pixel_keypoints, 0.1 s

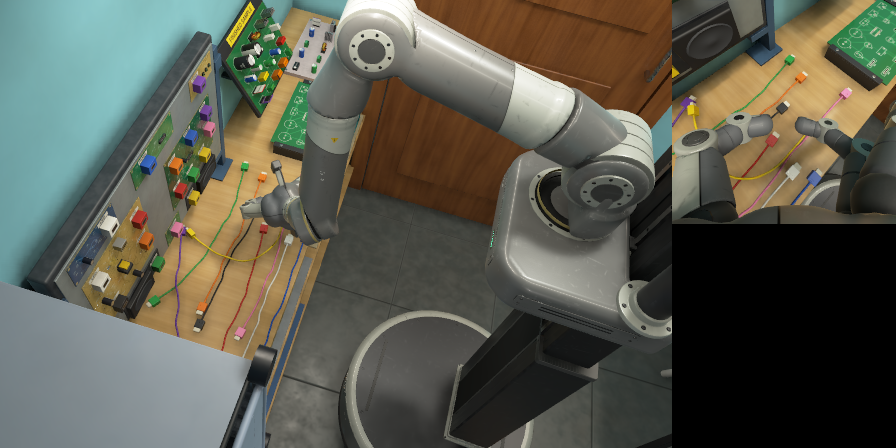R -154 -60 1282, -41 -18 89, 88 -33 34, 25, tips 0 -25 158, 30 125 157, 0 23 160, -30 125 157. Base. Camera 1946, 11 -55 -83

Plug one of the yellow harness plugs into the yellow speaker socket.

R450456505432458513454453510t500500500i500500499m500500500r500501500 B500500500
